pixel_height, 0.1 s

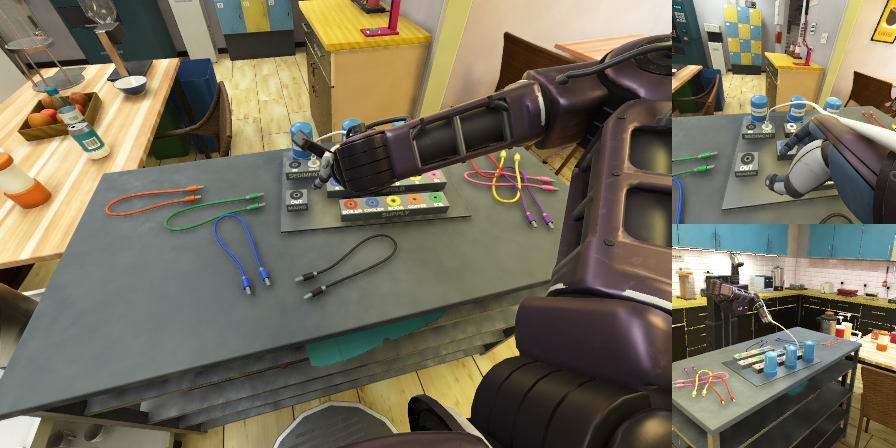R -29 330 392, -52 83 22, 35 -3 94, 16, tips 13 19 104, 13 60 105, 5 37 62, -8 34 55, -18 33 50. Base. Head -20 50. Camera 509, 0 76 64, 100 0 0

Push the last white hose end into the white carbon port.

R320177179500500500499t500500500i500500500m500500500r500500500l500500500 B501508494
